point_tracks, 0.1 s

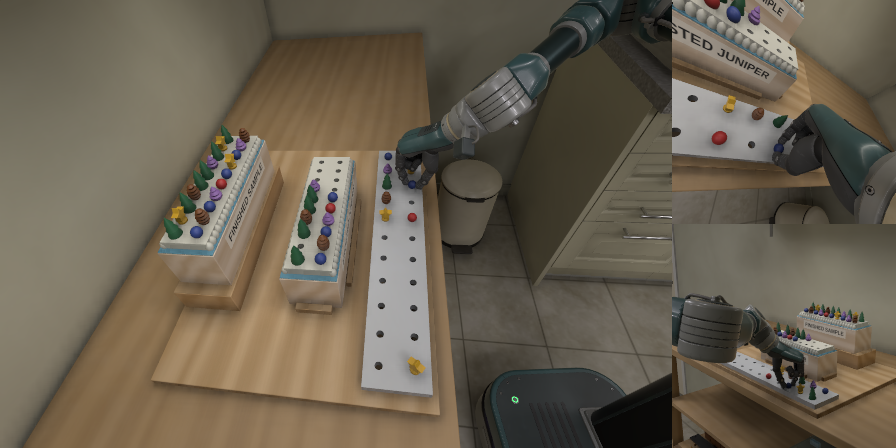R 154 -88 687, 4 64 77, -89 -33 32, 6, tips 15 30 125, 16 58 126, 7 43 73, -10 40 65, -21 39 59. Camera 518, -10 -65 -75
0: (419.4, 130.0, 0.595)
1: (416.5, 181.7, 0.683)
2: (404.5, 178.1, 0.691)
3: (0.015, 0.030, 0.125)
4: (0.016, 0.058, 0.126)
5: (0.007, 0.043, 0.073)
6: (-0.010, 0.040, 0.065)
7: (-0.021, 0.039, 0.059)

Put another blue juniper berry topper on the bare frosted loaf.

0: (419.6, 129.3, 0.594)
1: (415.2, 180.8, 0.683)
2: (405.9, 177.9, 0.689)
3: (0.016, 0.036, 0.123)
4: (0.017, 0.053, 0.124)
5: (0.007, 0.043, 0.071)
6: (-0.010, 0.040, 0.063)
7: (-0.020, 0.039, 0.056)
